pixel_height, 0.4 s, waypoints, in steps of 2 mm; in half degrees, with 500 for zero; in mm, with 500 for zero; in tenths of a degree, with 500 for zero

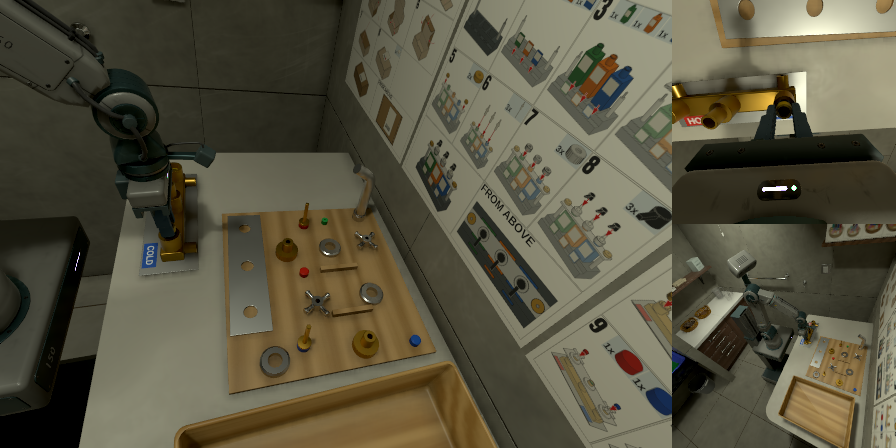R -215 464 410, 7 100 2, 28 0 -96, 22. Base. Camera 1432, 13 70 70, 98 -19 0

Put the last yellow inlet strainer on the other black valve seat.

R167227478500500500497 B500500500
